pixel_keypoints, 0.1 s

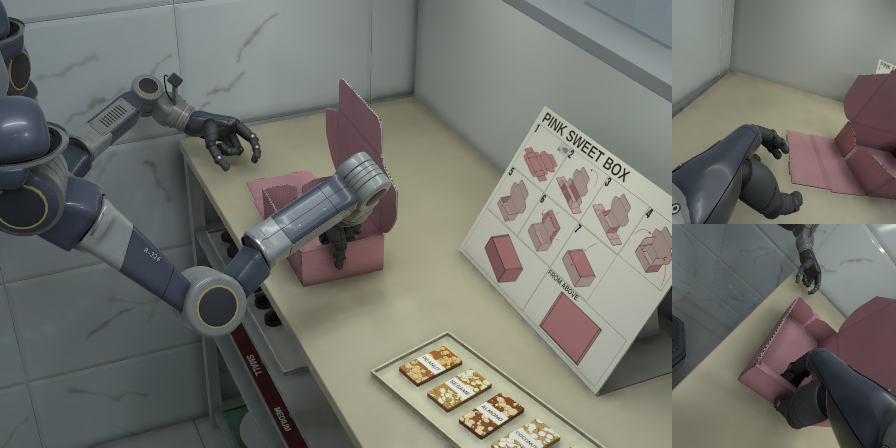R 1 62 1661, 7 86 51, -34 -46 82, 3, tips 15 38 123, 22 56 124, 4 56 122, -11 43 56, -22 42 51. L -196 -131 1962, 48 84 -25, -81 31 -49, 54, tips 15 -12 124, 24 -81 125, 6 -81 125, -10 -40 66, -21 -39 59. Base. Camera 984, 0 -84 -54

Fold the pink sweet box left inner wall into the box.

R498470492502558499498550496t506540476i497479490m501487493r501500500l500500500 L377334501386414500420397502t500499500i500500500m500500501r500500499l499500500 B500500500
